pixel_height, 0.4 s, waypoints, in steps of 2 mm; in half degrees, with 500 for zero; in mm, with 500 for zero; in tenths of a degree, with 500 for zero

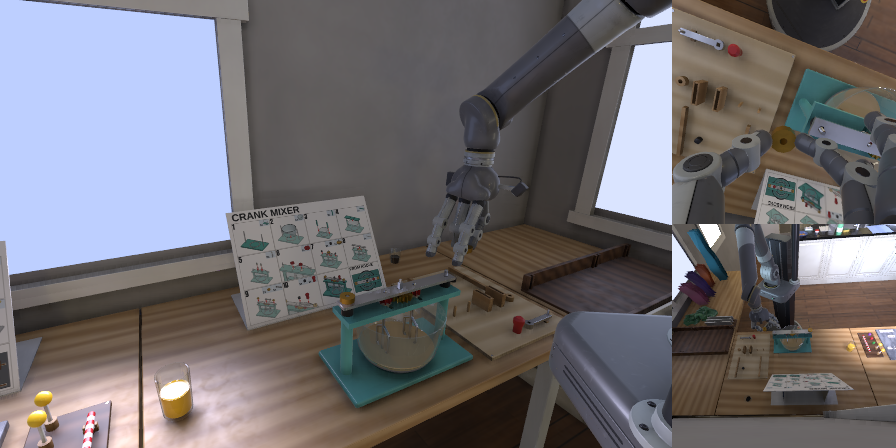R 296 299 753, -2 100 -2, -72 -3 -69, 24, tips 0 -25 176, 30 95 176, 0 22 178, -30 97 175. Base. Camera 1342, 0 32 95, 100 -1 0

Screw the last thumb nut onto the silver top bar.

R446247520500441501485t500505499i500500500m500493497r500498501 B500500500
